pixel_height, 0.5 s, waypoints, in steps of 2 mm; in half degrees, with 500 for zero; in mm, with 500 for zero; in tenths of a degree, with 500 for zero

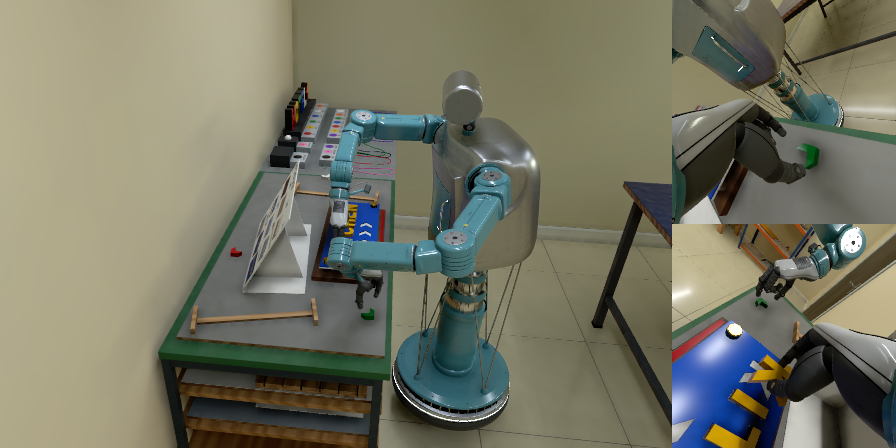R 33 888 1407, 0 100 0, -15 0 -99, 13, tips 16 26 124, 15 63 126, 7 45 63. L 112 931 1181, 0 100 0, -67 0 -74, 35, tips 15 -13 124, 15 -81 125, 7 -43 74. Base. Camera 1820, 1 50 86, 100 -2 0

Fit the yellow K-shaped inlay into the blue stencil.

R340248457500499500487t501511498i502489497m500500499 L368300443499508500499t500500500i500500500m500500500 B500500500
